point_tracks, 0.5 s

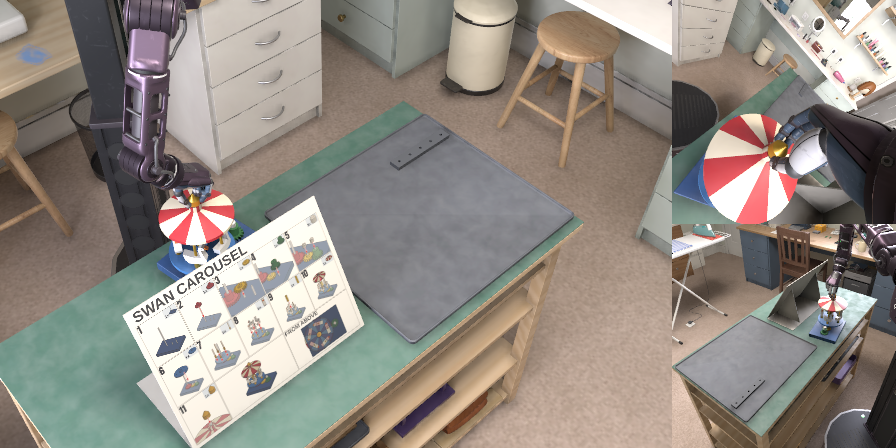R -281 -50 1652, 0 67 74, 71 -52 48, 17, tips 11 24 104, 20 54 105, 5 53 105, -9 35 48, -18 35 44. Base. Camera 2197, 0 -68 -74
0: (184.9, 153.3, 1.563)
1: (185.7, 202.7, 1.643)
2: (200.3, 193.2, 1.661)
3: (0.011, 0.024, 0.104)
4: (0.020, 0.054, 0.105)
5: (0.005, 0.053, 0.105)
6: (-0.009, 0.035, 0.048)
7: (-0.018, 0.035, 0.044)
base: (0.000, 0.000, 0.000)

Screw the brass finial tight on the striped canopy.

0: (184.4, 152.6, 1.565)
1: (185.4, 204.4, 1.640)
2: (199.5, 190.7, 1.666)
3: (0.011, 0.021, 0.104)
4: (0.020, 0.058, 0.105)
5: (0.005, 0.057, 0.106)
7: (-0.018, 0.035, 0.043)
